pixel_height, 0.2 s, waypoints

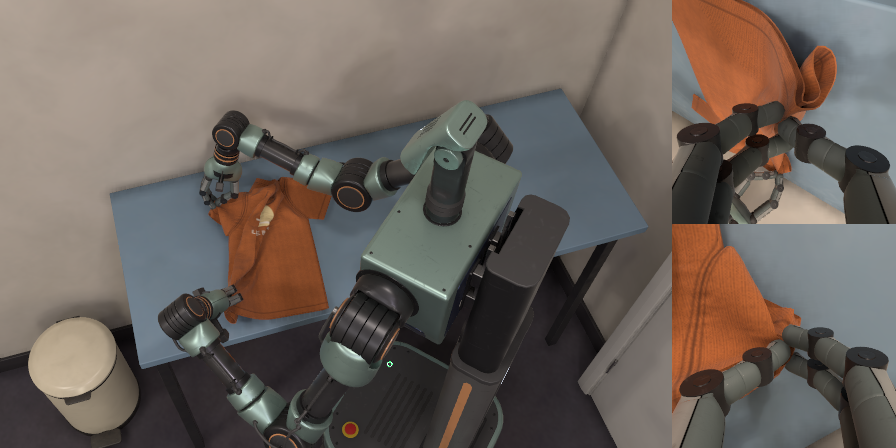R -288 1570 1099, -24 95 -19, -97 -24 3, 0, tips 0 -4 143, 12 7 146, -12 7 146. L -232 1529 803, 26 77 58, -84 47 -26, 0, tips 0 4 143, 12 -8 145, -12 1 143. Base. Camera 1616, 1 84 55, 100 -1 0

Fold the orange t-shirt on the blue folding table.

R208201049500498507500t500506497i500492497m500492496 L228298087501499498500t500483491i500517492m500508496 B500500500
